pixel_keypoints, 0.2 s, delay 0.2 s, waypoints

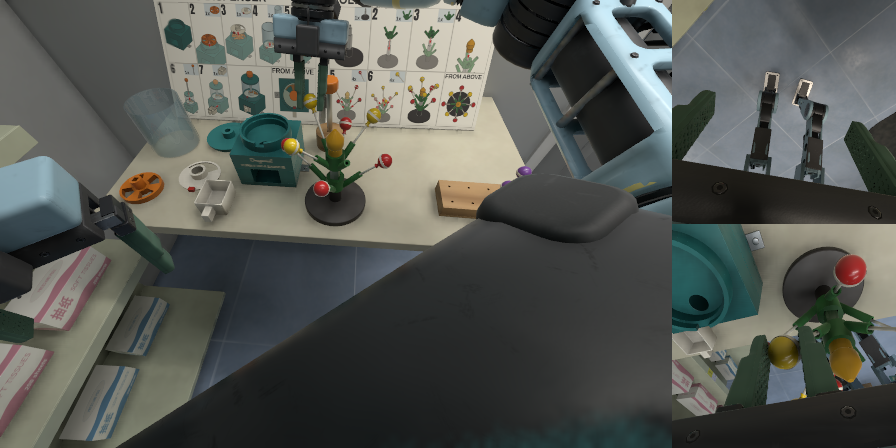R -46 -222 474, -8 76 65, 99 13 -3, 25. L -225 62 243, 0 57 82, 84 -44 31, 110. Base. Camera 456, 0 -57 -82

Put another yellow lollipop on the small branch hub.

R479204507466325505487328505 L116481501 B500500500
